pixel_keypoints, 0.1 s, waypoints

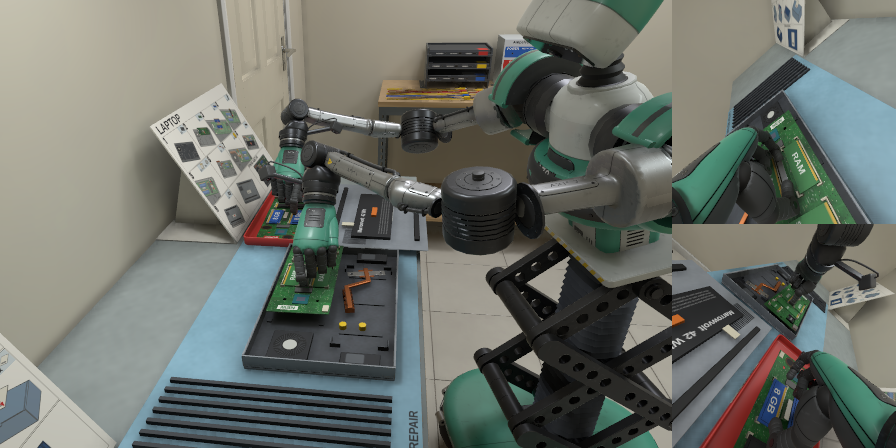R -91 -40 1122, 1 89 46, -8 46 -88, 37, tips 15 11 113, 15 83 114, 6 43 74, -10 40 66, -22 39 59. L -50 100 866, 1 88 47, 12 -47 88, 15, tips 17 -26 107, 18 -66 108, 7 -45 63, -10 -43 56, -22 -42 51. Base. Camera 1330, -2 -88 -47

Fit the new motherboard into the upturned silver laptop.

R458400500t500500500i500500500m500500500r500500500l500500500 L467504509470585500468595516t501491496i502512494m500501501r500501500l501501500 B501500500
